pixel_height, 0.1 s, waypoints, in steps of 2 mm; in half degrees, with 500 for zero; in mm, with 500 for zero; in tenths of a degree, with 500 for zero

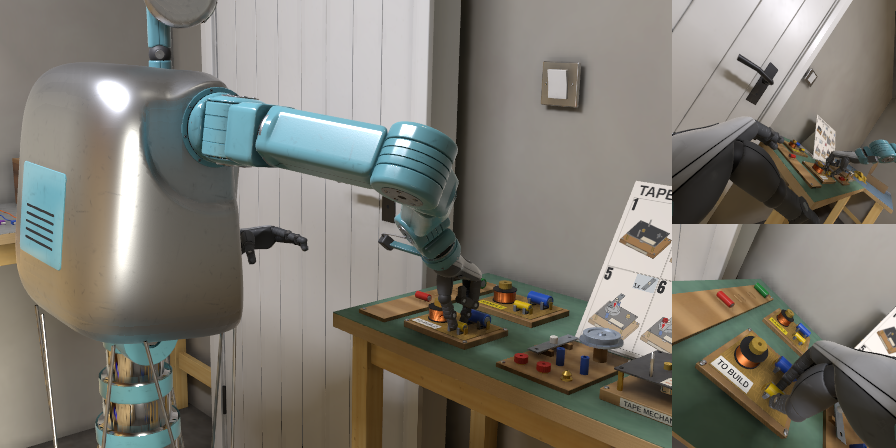R 214 488 1402, 1 100 1, 79 -1 62, 2, tips 15 35 124, 16 58 125, 7 46 60. L -118 440 1693, 50 14 -85, -86 20 -47, 96, tips 15 12 123, 21 -106 124, 4 -106 125. Base. Camera 1342, 0 22 98, 100 0 0

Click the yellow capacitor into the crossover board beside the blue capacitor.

R457319428499499501498t500506499i501494499m500499501 L277250451 B500500500
